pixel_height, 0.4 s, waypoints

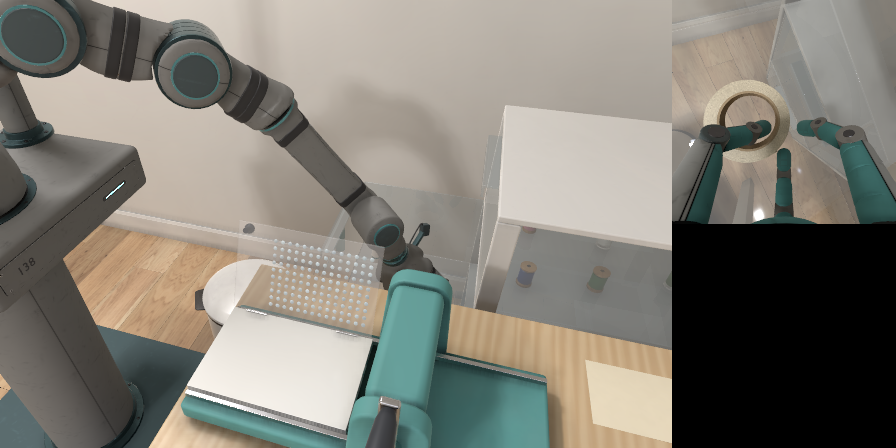R 185 821 741, 40 91 14, 36 -2 -93, 41, tips 0 -31 179, 26 16 179, -26 15 178. Camera 856, -1 63 78, 100 1 0

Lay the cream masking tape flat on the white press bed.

R419301029500500500499t500500500i500500500m500500500
